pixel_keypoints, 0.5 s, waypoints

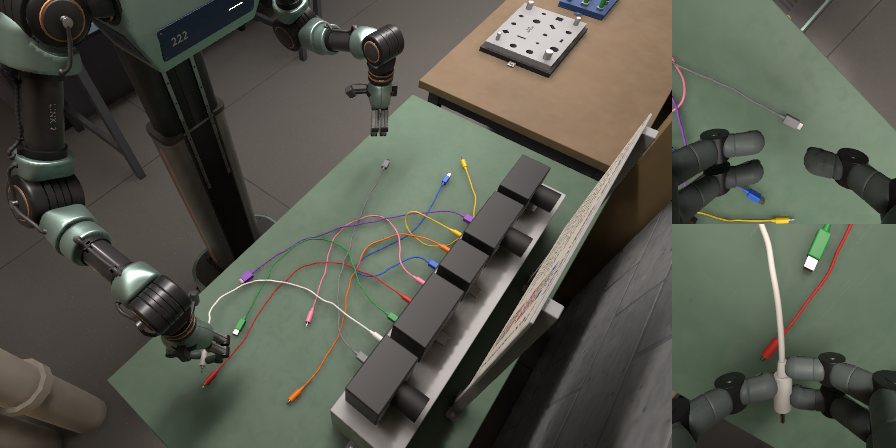R -262 266 862, 6 60 80, 100 -10 0, 5, tips 0 -13 128, 12 8 130, -12 10 130. L 108 -258 1132, 2 57 82, -2 -82 57, 26, tips 0 22 130, 12 -21 130, -12 -21 130. Base. Camera 954, -2 -57 -82

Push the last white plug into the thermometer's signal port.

R418617410428662418436654425t500512493i500489494m500487493 L542297500539346498540361502t500499500i500500500m500500500 B500501501
